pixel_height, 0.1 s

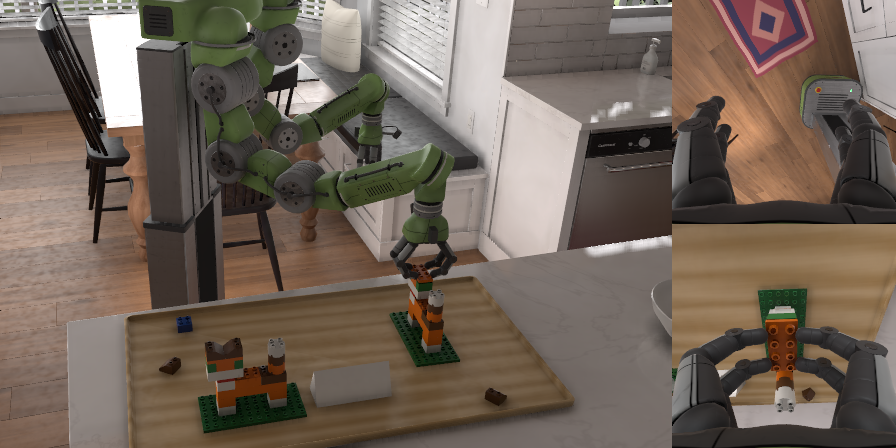R 212 844 1413, 0 100 -2, 97 0 22, 26, tips 19 -23 129, 18 20 129, -18 20 129, -18 -22 129. L 129 909 2137, 0 100 0, -20 0 -98, 126, tips 18 74 147, 18 -74 147, -18 -74 147, -18 74 147. Base. Camera 982, 1 46 89, 100 -3 0

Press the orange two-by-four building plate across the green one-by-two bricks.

R419281119501500501485t500503500i500495498m500494498r500508498 L368169072500500500500 B500500500
